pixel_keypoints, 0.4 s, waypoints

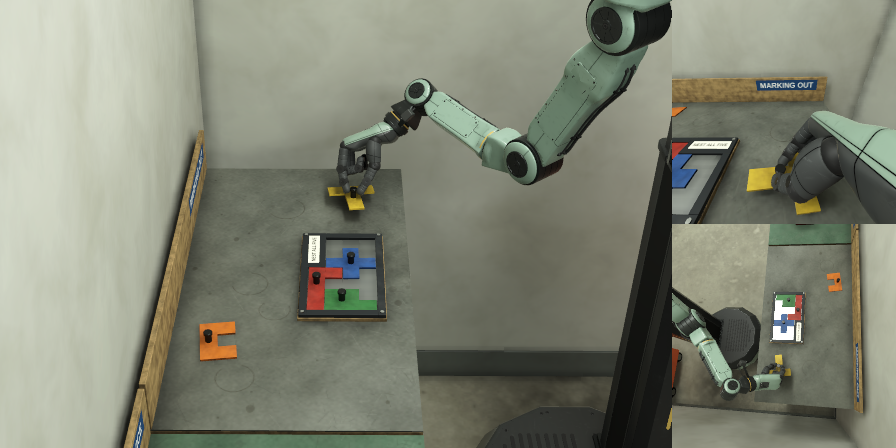R 41 -86 2390, -16 99 0, -96 -16 23, 4, tips 19 39 148, 21 71 150, 8 53 77, -13 50 68. Camera 1344, 0 -82 -57

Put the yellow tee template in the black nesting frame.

R525365499521441499513440498t501511497i502490497m500500499r500502499
